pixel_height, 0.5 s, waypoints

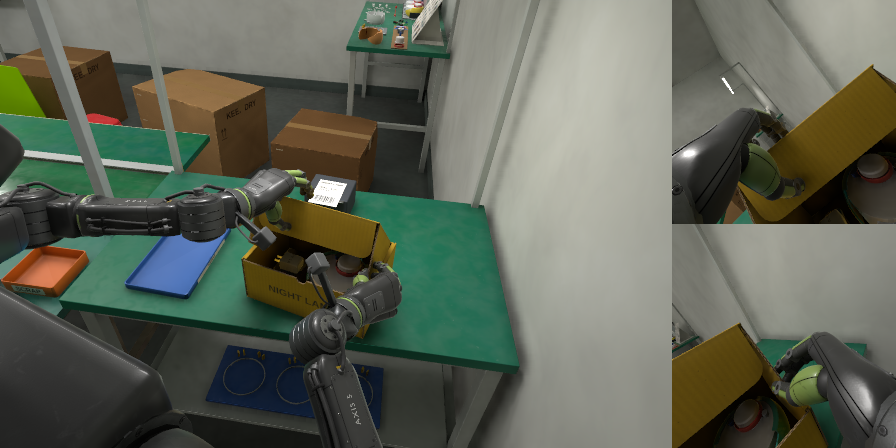R 89 561 575, -1 45 89, 98 -19 11, 1, tips 16 37 125, 25 56 127, 6 50 123, -10 43 56, -22 42 51. L -59 492 679, 36 79 51, -47 62 -63, 60, tips 16 -7 124, 24 -81 125, 6 -82 125, -10 -40 65, -22 -39 59. Base. Camera 716, 2 62 79, 100 -4 0

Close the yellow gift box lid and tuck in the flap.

R371272154500499500499t498519493i495484493m500498499r500500500l500500500 L292207229500500500482t497492500i500499500r500500500l501500499 B500500500
